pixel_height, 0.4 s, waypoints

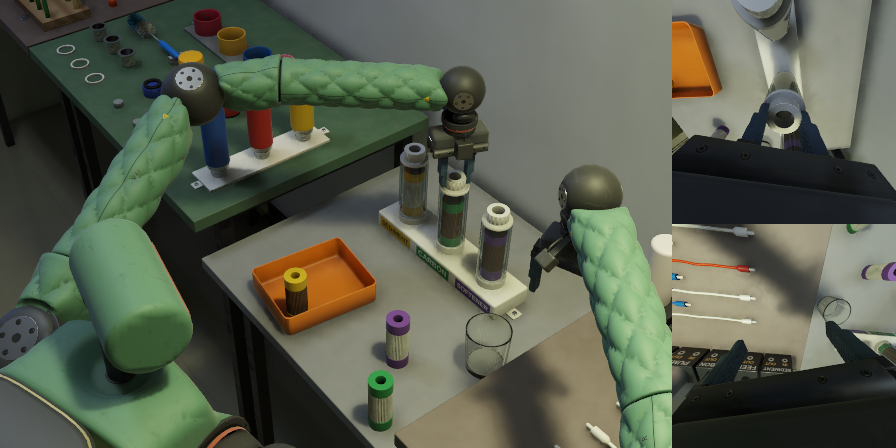R 346 1059 1054, 0 100 0, -81 0 58, 110. L 215 1163 1502, 0 100 0, 98 0 22, 40. Camera 1292, -1 65 76, 100 2 0

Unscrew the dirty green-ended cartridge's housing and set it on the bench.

R569297233500500500500 L454177129500402500490
